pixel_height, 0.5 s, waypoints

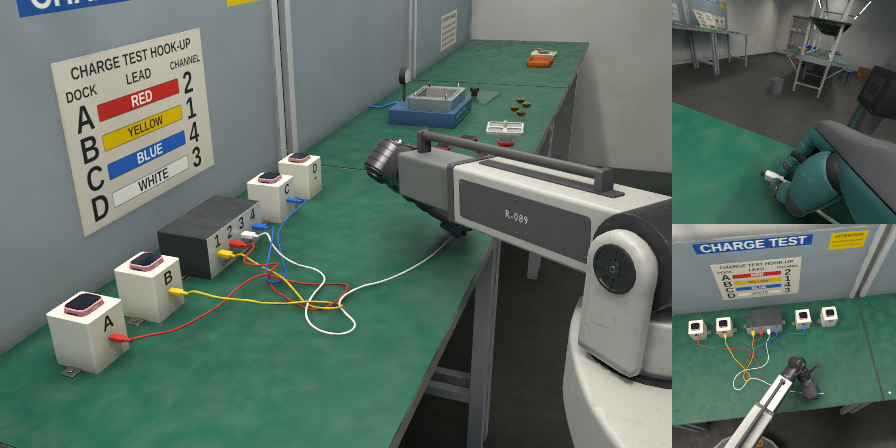R 232 575 1287, 20 89 41, 92 -4 -38, 0, tips 17 42 122, 16 60 122, 6 37 86, -9 31 77, -18 32 69. Base. Camera 590, -1 40 92, 100 3 0

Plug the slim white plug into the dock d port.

R456224021500500500500t499509497i501493499m500497495r500498493l502498492 B500500500
